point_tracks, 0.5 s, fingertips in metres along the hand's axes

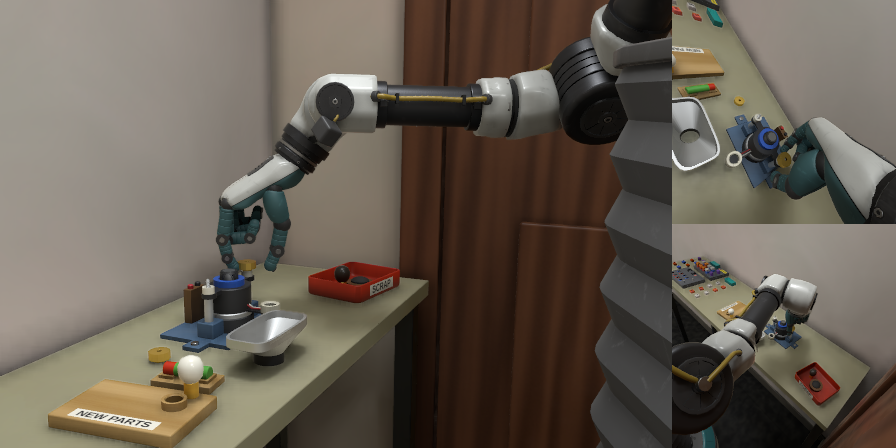R -106 48 868, 0 98 18, -99 2 -12, 17, tips 15 25 124, 16 71 126, 7 44 73, -10 41 64, -22 39 58. Base. Camera 284, 0 -98 -18
0: (249.5, 166.6, 0.846)
1: (266.2, 260.1, 0.870)
2: (236.8, 261.0, 0.866)
3 thumb: (0.015, 0.025, 0.124)
4 index: (0.016, 0.071, 0.126)
5 middle: (0.007, 0.044, 0.073)
6 ring: (-0.010, 0.041, 0.064)
7 little: (-0.022, 0.039, 0.058)
base: (0.000, 0.000, 0.000)

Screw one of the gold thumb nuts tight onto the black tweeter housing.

0: (242.7, 163.9, 0.849)
1: (258.3, 256.5, 0.877)
2: (230.1, 258.7, 0.864)
4 index: (0.015, 0.069, 0.125)
5 middle: (0.006, 0.044, 0.073)
6 ring: (-0.010, 0.041, 0.065)
7 little: (-0.021, 0.039, 0.059)
base: (0.000, 0.000, -0.001)
